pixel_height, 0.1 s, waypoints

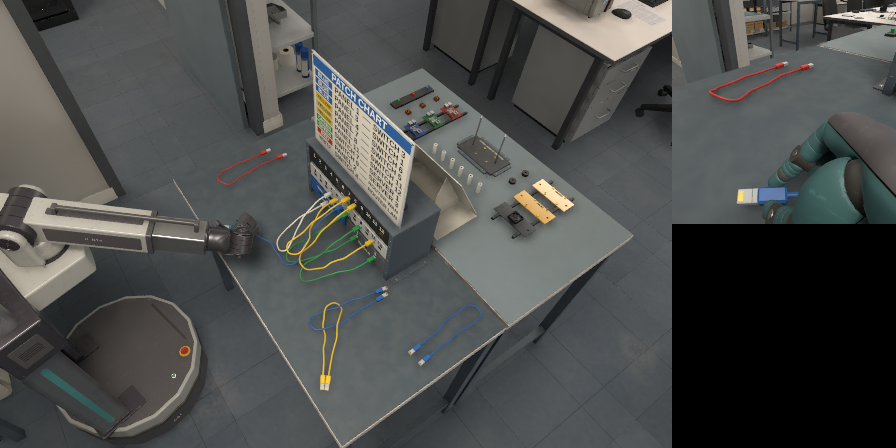R -351 1360 986, -54 79 28, 47 0 88, 0, tips 15 36 122, 22 59 122, 7 32 75, -8 29 68, -16 30 59. Base. Camera 1400, 0 80 59, 100 0 0

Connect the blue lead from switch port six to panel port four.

R233224057500500500500t503513495i496487496m501501496r500500496l500501498 B500500500
